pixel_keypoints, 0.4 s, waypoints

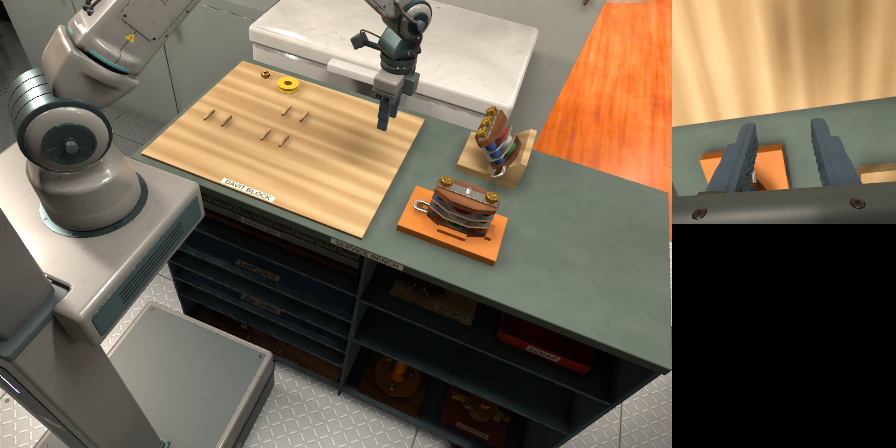R 108 -223 1023, -7 65 76, 45 -66 60, 41. Base. Camera 1585, 7 -65 -76

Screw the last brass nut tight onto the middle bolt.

R524240562522326556515302555 B500500500
